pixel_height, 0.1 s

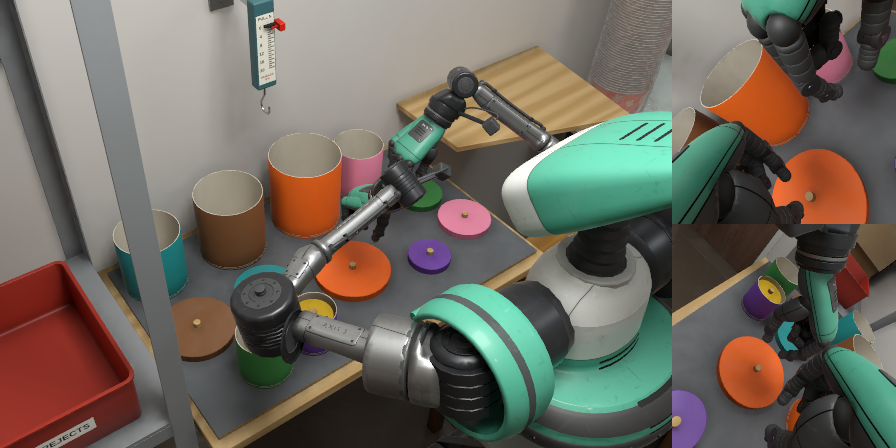R 169 924 1109, -7 99 8, -77 0 -64, 11, tips 15 29 124, 15 65 125, 6 43 74, -10 40 66, -21 39 59. L 91 971 1023, 1 100 -1, 53 -1 -85, 11, tips 15 -28 124, 15 -65 125, 6 -43 75, -10 -40 66, -21 -39 60. Base. Camera 1111, 2 68 73, 100 -3 0

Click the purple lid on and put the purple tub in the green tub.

R430168196496500495501t500500500i500500500m500500500r500500500l500500500 L391232114501502500501t500500500i499499500m500499500l500500500 B500500500
